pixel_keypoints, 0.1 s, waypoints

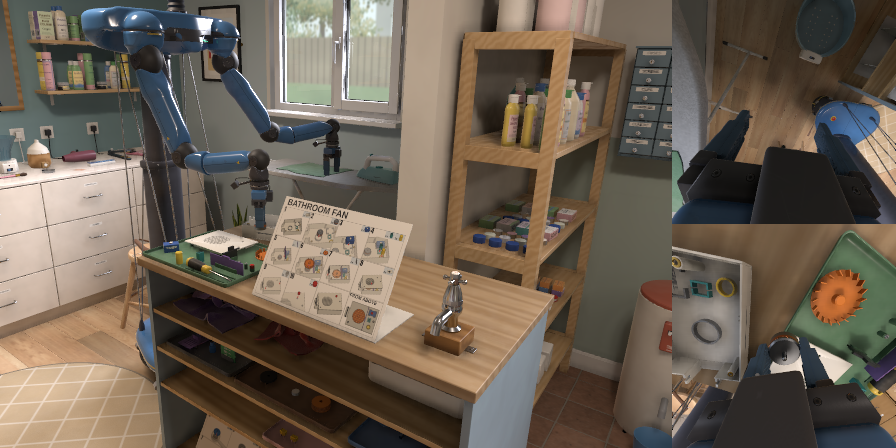R -269 -7 1816, -2 95 30, 4 30 -95, 43. L -21 -264 2562, -2 95 30, -47 26 -84, 94. Base. Camera 639, 2 -95 -30

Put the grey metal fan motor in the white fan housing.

R430437555432481550430486557 L495385500 B500500500
